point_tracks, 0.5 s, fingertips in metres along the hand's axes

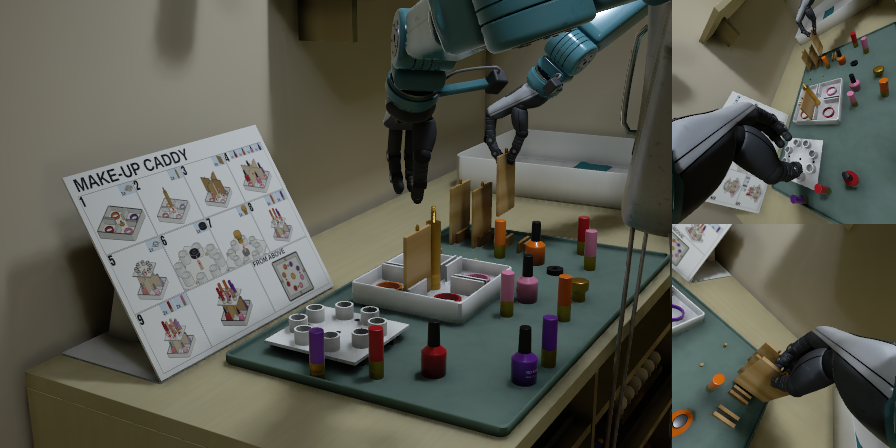R 307 -121 1739, 2 96 29, -84 -14 52, 1, tips 15 38 124, 24 54 125, 6 55 125. L 95 -47 1218, 2 96 29, 21 28 -94, 35, tips 15 -22 124, 24 -72 125, 6 -72 125. Base. Camera 562, -2 -96 -28
0: (507.3, 89.4, 1.704)
1: (510.5, 156.3, 1.733)
2: (499.5, 155.1, 1.744)
3 thumb: (0.015, 0.038, 0.124)
4 index: (0.024, 0.054, 0.125)
5 middle: (0.006, 0.055, 0.125)
10: (410.2, 91.5, 1.184)
11: (416.5, 191.4, 1.193)
12: (404.2, 181.0, 1.244)
13 thumb: (0.015, -0.022, 0.124)
14 index: (0.024, -0.072, 0.125)
15 middle: (0.006, -0.072, 0.125)
base: (0.000, 0.000, 0.000)

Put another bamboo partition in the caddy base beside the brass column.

0: (467.6, 58.3, 1.649)
1: (472.8, 127.4, 1.681)
2: (461.1, 127.5, 1.684)
3 thumb: (0.016, 0.051, 0.120)
4 index: (0.023, 0.048, 0.123)
5 middle: (0.006, 0.049, 0.123)
10: (410.2, 91.5, 1.184)
11: (416.6, 191.4, 1.192)
12: (404.1, 180.9, 1.244)
15 middle: (0.006, -0.071, 0.125)
